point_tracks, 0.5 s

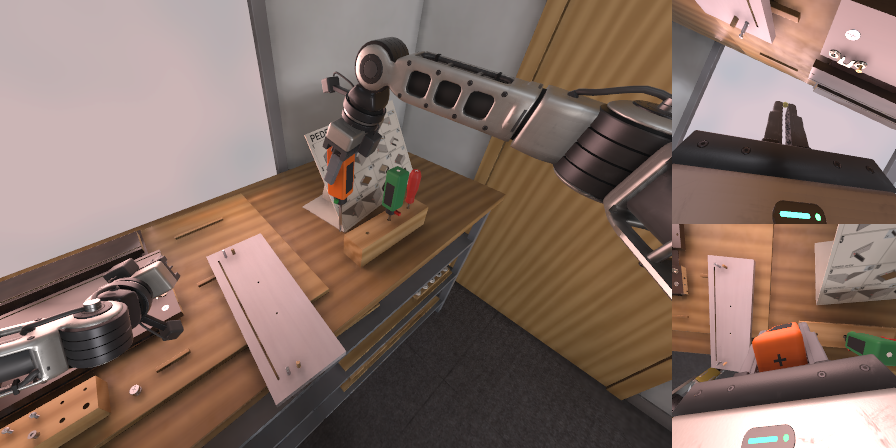R 4 -106 523, -29 57 77, 57 -55 62, 42. L -356 80 509, -30 -26 92, -87 47 -15, 6. Base. Camera 540, 0 -75 -66
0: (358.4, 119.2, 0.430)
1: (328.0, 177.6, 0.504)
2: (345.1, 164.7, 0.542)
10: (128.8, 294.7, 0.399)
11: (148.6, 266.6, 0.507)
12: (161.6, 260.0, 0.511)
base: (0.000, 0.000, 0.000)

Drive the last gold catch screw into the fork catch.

0: (358.5, 118.5, 0.429)
1: (329.6, 176.0, 0.506)
2: (343.9, 165.3, 0.538)
10: (84.6, 283.4, 0.365)
11: (141.1, 245.4, 0.477)
12: (149.9, 242.3, 0.473)
